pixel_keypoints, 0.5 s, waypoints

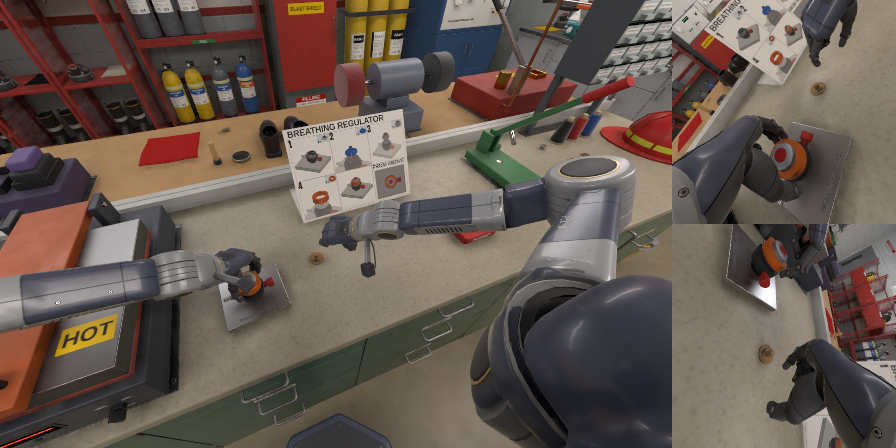R 7 63 738, 6 35 94, -98 -14 11, 36, tips 15 12 125, 15 81 125, 6 44 74, -10 40 66, -21 39 60. L -218 145 642, 0 69 73, -22 71 -67, 66, tips 15 -6 124, 24 -87 125, 6 -87 126, -10 -40 66, -21 -39 59. Base. Head -22 47. Camera 652, 0 -68 -73

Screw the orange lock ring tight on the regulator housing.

R499512500510533500494529499t500500500i500500500m500500500r500500500l500500499 L397541499422603510402567491t500500500i500500500m500501500r500500500l500500500 B500500500 E503499
